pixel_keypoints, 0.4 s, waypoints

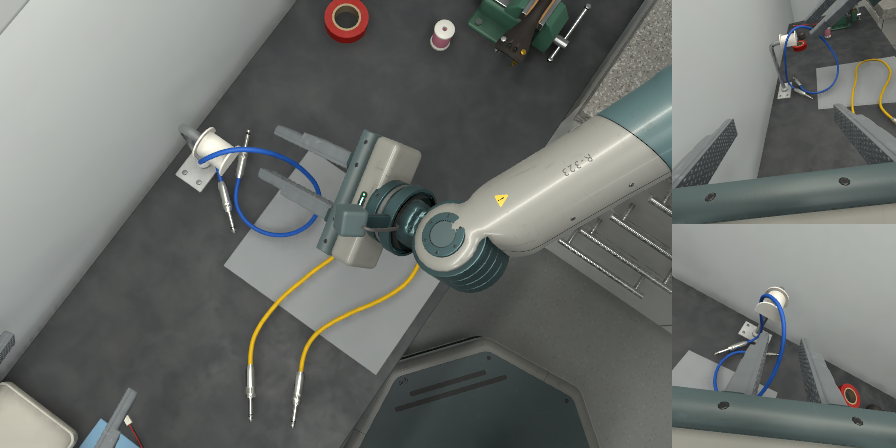R -63 -77 801, -68 -38 63, 37 -92 -15, 40. L -282 157 739, 31 -73 61, 90 44 6, 128. Camera 952, 1 -17 -99

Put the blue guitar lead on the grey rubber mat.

R508446514427428512446356512 L162873500295767500166677500
